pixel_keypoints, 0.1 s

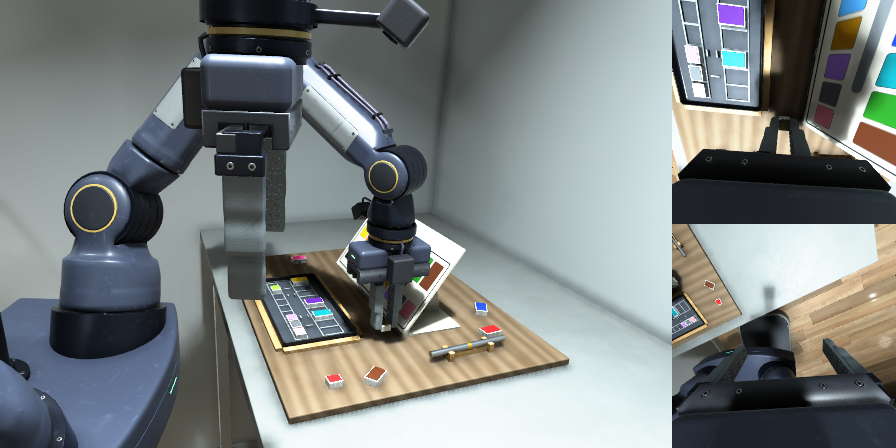R -51 12 338, -4 95 31, 1 31 -95, 110. L 72 142 733, -4 95 31, 93 -8 35, 15. Base. Camera 406, 4 -95 -31

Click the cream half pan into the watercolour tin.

R424252500436484500409584500 L540505506540616502528619510 B500500500
